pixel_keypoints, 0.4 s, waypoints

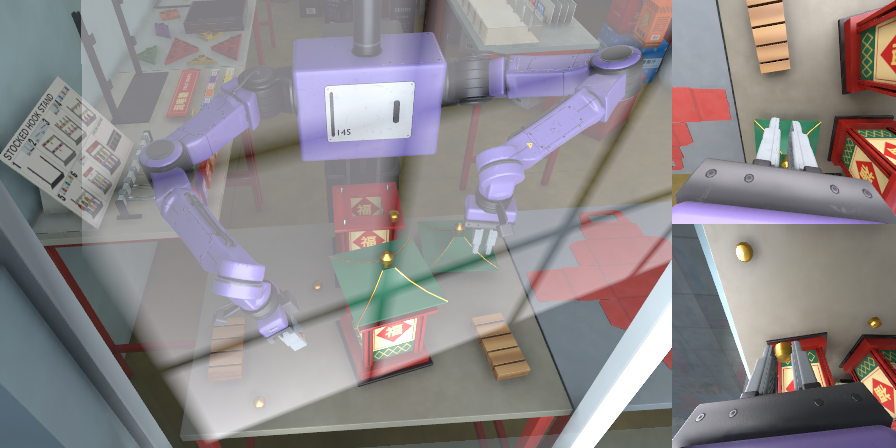R -78 219 974, 40 61 68, -27 -63 73, 24. L 312 47 1072, 4 72 69, -99 -7 13, 16. Base. Camera 971, -4 -72 -69

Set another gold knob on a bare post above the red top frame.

R426531539456582554451573534 L653468500635530500652532500 B500500500
